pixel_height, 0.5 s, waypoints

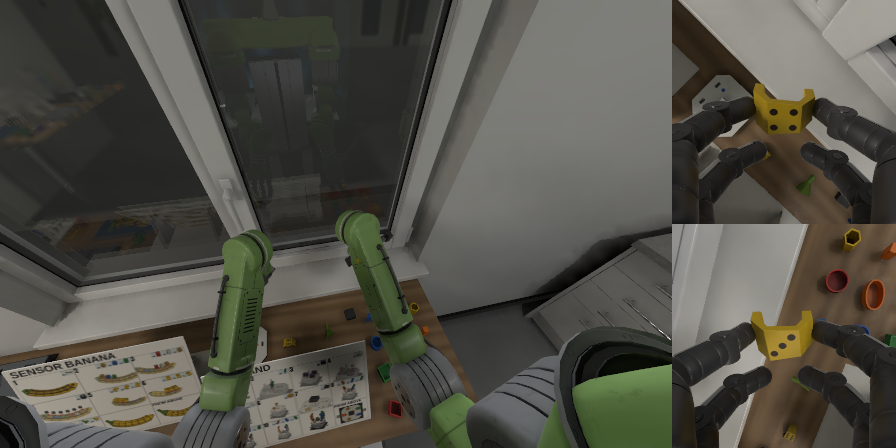R 96 596 382, 20 95 24, 51 11 -85, 38, tips 18 -27 146, 18 27 146, -18 18 144, -18 -18 144. L -242 601 334, -26 93 26, 57 -7 82, 38, tips 19 27 147, 18 -27 147, -18 -21 145, -18 21 145. Base. Camera 923, 0 73 69, 100 0 0

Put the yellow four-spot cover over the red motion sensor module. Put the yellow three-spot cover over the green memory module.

R362264336501492500485t500506498i500491498m500500500r500500500 L254280323500500500485t500495499i500506499m500500500r500500500 B500500500
